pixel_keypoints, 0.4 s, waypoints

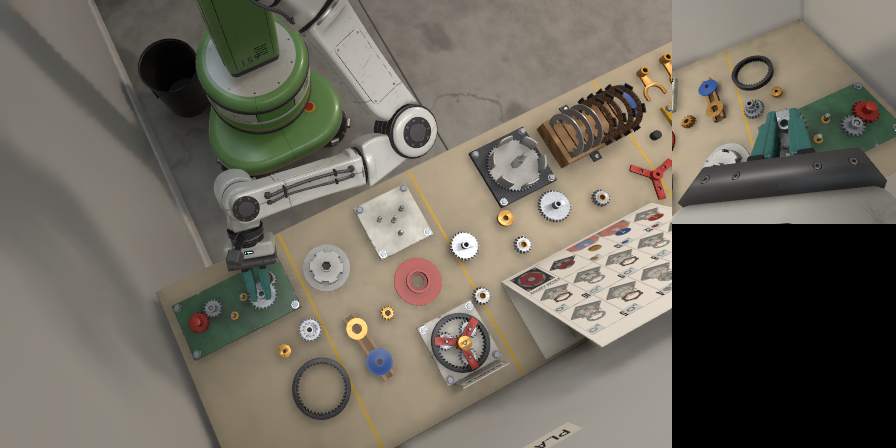R -155 141 954, 14 90 42, -98 17 -4, 17. Camera 1073, 1 -22 -98

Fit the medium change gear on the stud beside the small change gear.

R386554516398628514389629516
